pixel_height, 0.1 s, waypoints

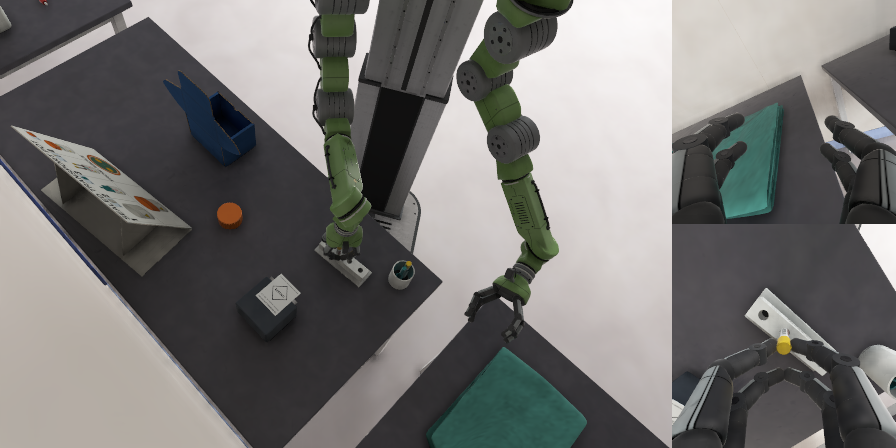R 125 1287 578, 0 100 0, 100 0 4, 11, tips 18 -13 146, 18 14 146, -18 6 143, -18 -6 143. L 502 1250 372, -59 22 -78, -65 45 61, 89, tips 18 53 146, 18 -52 147, -18 -52 147, -18 52 147. Base. Camera 1372, 8 89 46, 100 -9 0

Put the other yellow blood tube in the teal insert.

R339250087499501500489t500512495i500482492m500490496r500510495 L487324122500500500501t500501500i500500500m500500500r500500500 B500500501
